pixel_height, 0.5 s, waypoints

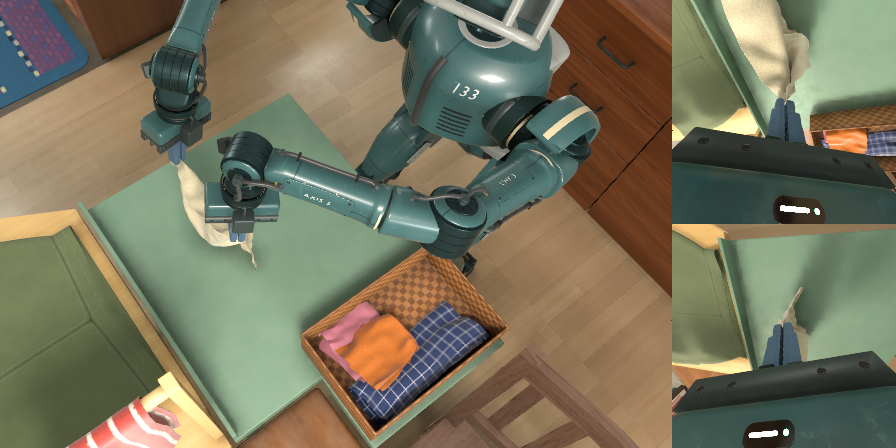R -235 990 584, -15 98 -11, 64 19 74, 2. L -122 991 437, -15 98 -11, 98 17 12, 2. Base. Camera 1212, 4 91 42, 100 -4 0

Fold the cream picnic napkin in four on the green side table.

R194158180503500496498 L253234179502500496502 B500500500
